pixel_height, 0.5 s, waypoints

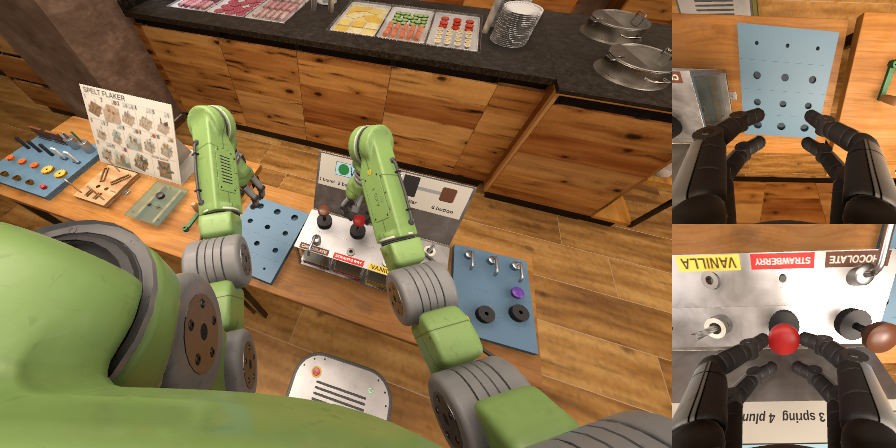R 74 611 431, 0 100 0, -95 0 32, 31, tips 18 -23 147, 18 24 147, -18 16 145, -18 -16 145. L -268 599 481, 0 100 0, -95 0 32, 44, tips 18 30 146, 18 -30 147, -18 -30 147, -18 30 147. Base. Camera 829, 0 84 55, 100 0 0

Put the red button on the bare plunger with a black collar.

R360213217500500500507t500496500i500504500m500504501r500496501 L246197230t500500500i500500500m500500500r500500500 B500500500
